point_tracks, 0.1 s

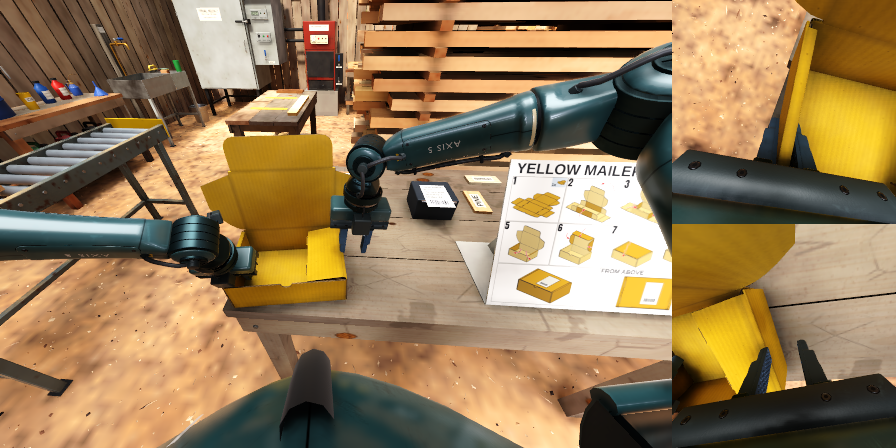R 38 50 498, -7 75 66, 100 2 8, 36. L -217 119 523, -3 45 89, 100 -5 6, 14. Base. Camera 451, 0 -75 -66
0: (359.8, 201.6, 0.419)
1: (339.5, 245.1, 0.496)
2: (364.5, 245.6, 0.500)
10: (219.9, 257.8, 0.416)
11: (249.3, 273.4, 0.524)
12: (234.3, 274.3, 0.522)
base: (0.000, 0.000, 0.000)

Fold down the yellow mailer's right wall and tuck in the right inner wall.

0: (362.9, 202.1, 0.424)
1: (336.8, 244.6, 0.498)
2: (366.9, 246.3, 0.506)
10: (220.2, 257.7, 0.419)
11: (248.2, 273.4, 0.527)
12: (235.6, 274.1, 0.525)
